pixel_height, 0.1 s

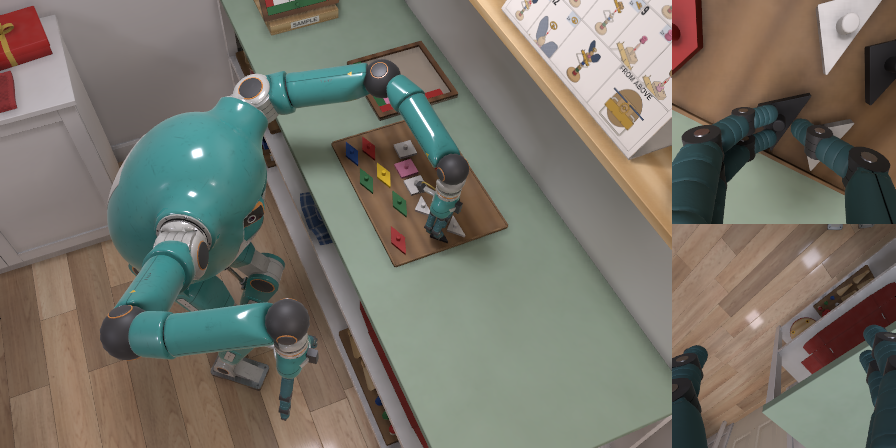R -92 1196 473, 0 100 0, 26 0 96, 126, tips 0 -75 146, 12 74 147, -12 74 147. L 249 1407 957, -1 100 0, 63 1 77, 11, tips 0 15 145, 12 -13 147, -12 -14 146. Base. Camera 1443, -1 82 57, 100 1 0

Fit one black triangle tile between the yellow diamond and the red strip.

L439227031500500500492t500496500i500505500m500505500 B500500500
